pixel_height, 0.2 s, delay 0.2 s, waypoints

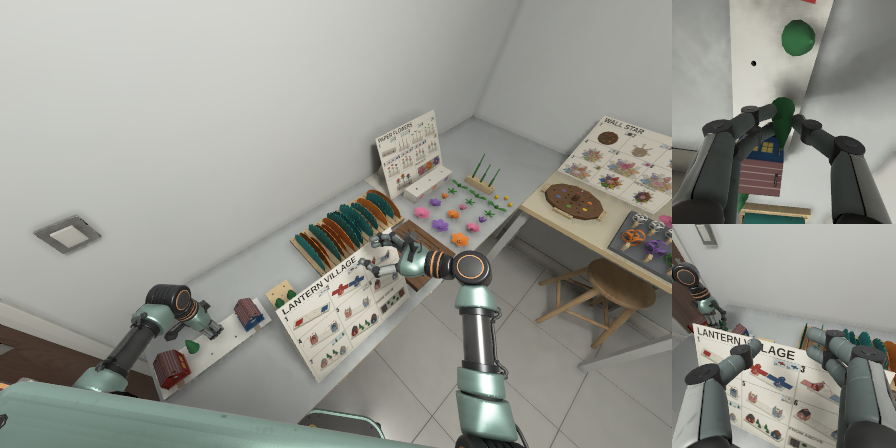R 88 553 370, -80 39 46, 50 0 87, 50, tips 0 -34 146, 12 33 146, -12 33 147. L -383 821 273, 6 100 6, -74 0 67, 14, tips 0 16 145, 12 -16 146, -12 -14 146. Base. Camera 895, 0 77 64, 100 0 0

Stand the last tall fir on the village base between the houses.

R369251342500500500499t500500499i500500500m500500500 L212326071500500500486t500491497i500507498m500507497 B500500500
